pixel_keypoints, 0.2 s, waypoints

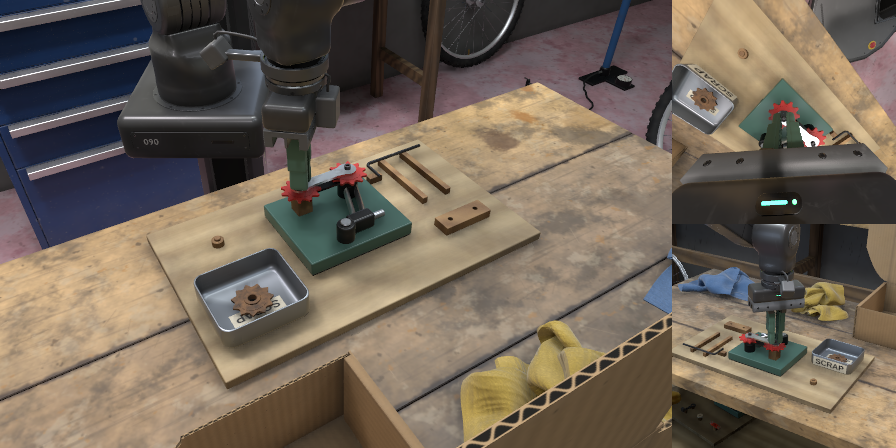R -42 -57 693, 0 76 65, 17 -64 75, 7. Camera 491, 0 -76 -65

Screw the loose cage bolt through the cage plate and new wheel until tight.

R459287500461433503466419496
